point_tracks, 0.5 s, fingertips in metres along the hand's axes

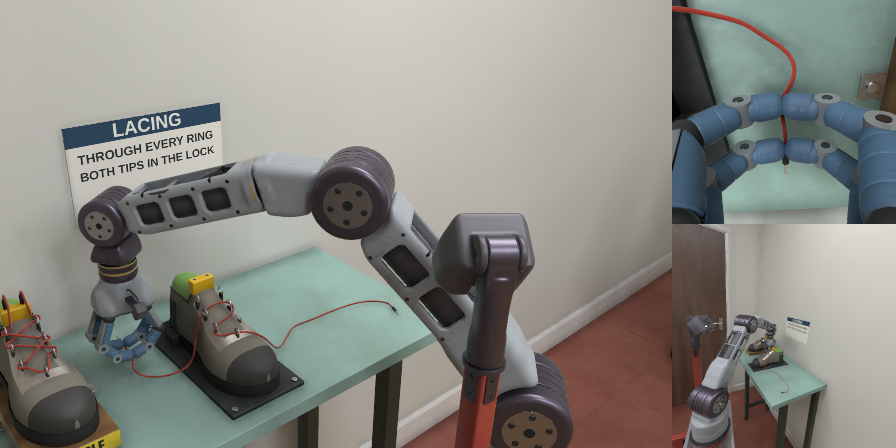R -349 216 1114, -3 91 41, -79 24 -57, 0, tips 19 -6 132, 18 6 132, -18 8 130, -18 -7 131. Base. Camera 697, 2 -91 -41
0: (119.9, 289.8, 1.064)
1: (133.2, 349.8, 1.119)
2: (121.7, 353.9, 1.108)
3 thumb: (0.019, -0.006, 0.132)
4 index: (0.018, 0.006, 0.132)
5 middle: (-0.018, 0.008, 0.130)
6 ring: (-0.018, -0.007, 0.131)
base: (0.000, 0.000, 0.000)

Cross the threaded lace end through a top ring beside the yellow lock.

0: (143.5, 266.2, 1.024)
1: (138.8, 329.8, 1.076)
2: (126.1, 328.2, 1.071)
3 thumb: (0.019, 0.002, 0.126)
4 index: (0.018, -0.006, 0.124)
5 middle: (-0.018, -0.002, 0.124)
6 ring: (-0.018, 0.003, 0.124)
